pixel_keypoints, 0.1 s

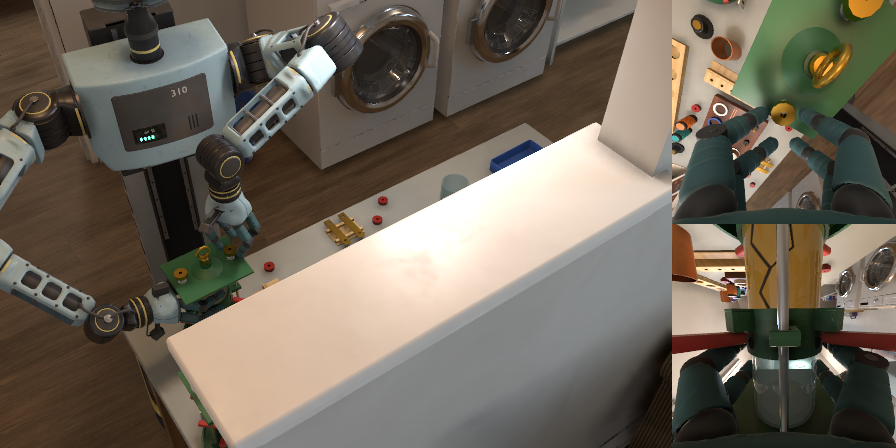R -258 133 1544, 82 -25 52, -56 -58 59, 69, tips 19 -42 131, 19 43 131, -19 38 131, -19 -38 131. L -204 36 1516, 2 70 71, -91 -28 30, 30, tips 18 23 130, 19 -24 131, -19 -14 128, -19 14 128. Base. Camera 1343, -2 -70 -71

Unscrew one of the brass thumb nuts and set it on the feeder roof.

R318623500381613503366578497t500533493i502450483m502453482r502546484 L395465496396517503408544489t501501500i500500500m500491503r500509503 B500500500
